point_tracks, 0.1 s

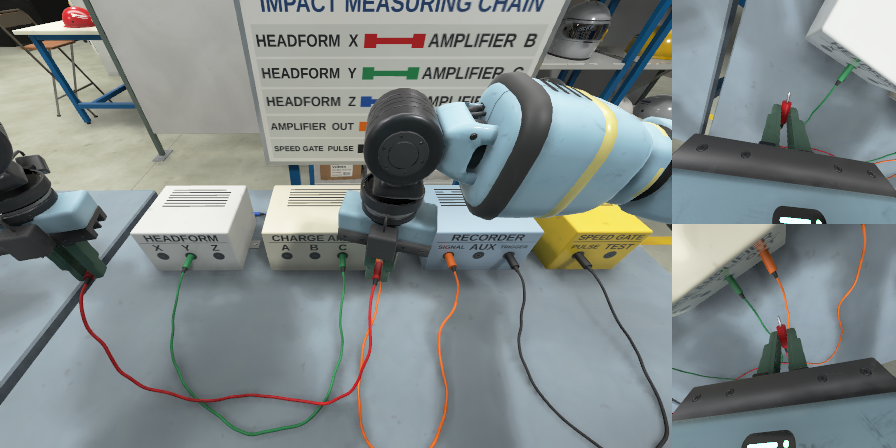R 61 68 401, 0 73 69, 96 18 -19, 11. L -366 68 404, 0 72 69, 96 -19 20, 11. Base. Head 0 44. Camera 468, 0 -73 -69
0: (387.8, 206.9, 0.319)
1: (366.5, 267.2, 0.404)
2: (387.2, 271.8, 0.398)
10: (24.7, 206.8, 0.321)
11: (99.8, 266.4, 0.407)
12: (76.3, 270.9, 0.401)
base: (0.000, 0.000, 0.000)
head: (0.000, 0.760)

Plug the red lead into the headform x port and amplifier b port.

0: (357.3, 216.7, 0.354)
1: (346.0, 271.8, 0.437)
2: (358.5, 273.2, 0.435)
10: (48.8, 216.6, 0.355)
11: (109.6, 271.2, 0.439)
12: (96.0, 272.4, 0.437)
